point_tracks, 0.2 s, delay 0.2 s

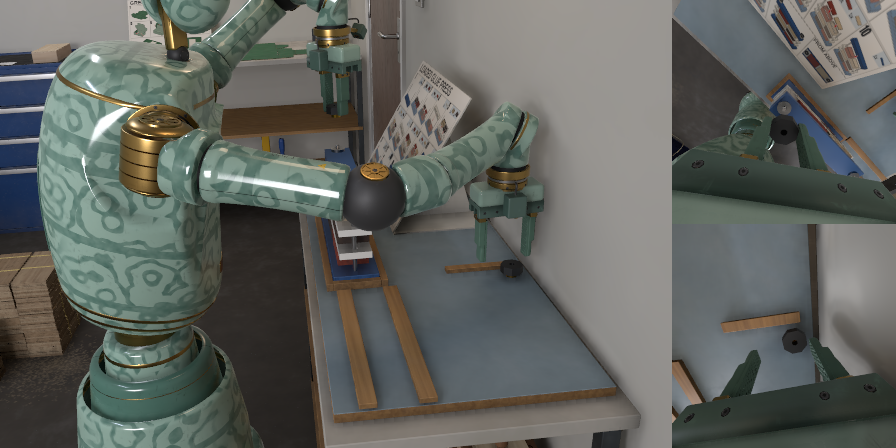R 284 45 1152, 5 92 39, 98 -11 14, 68. L -1 -228 1322, 5 92 40, 62 29 -73, 34. Base. Camera 572, -5 -92 -39
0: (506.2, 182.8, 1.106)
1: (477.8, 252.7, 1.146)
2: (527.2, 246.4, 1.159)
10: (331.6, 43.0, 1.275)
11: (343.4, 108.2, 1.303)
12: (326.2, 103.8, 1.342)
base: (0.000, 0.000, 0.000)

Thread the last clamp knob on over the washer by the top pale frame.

0: (506.9, 193.8, 1.114)
1: (478.6, 262.7, 1.154)
2: (527.7, 256.5, 1.167)
10: (331.6, 42.9, 1.275)
11: (341.6, 107.7, 1.307)
12: (327.9, 104.2, 1.338)
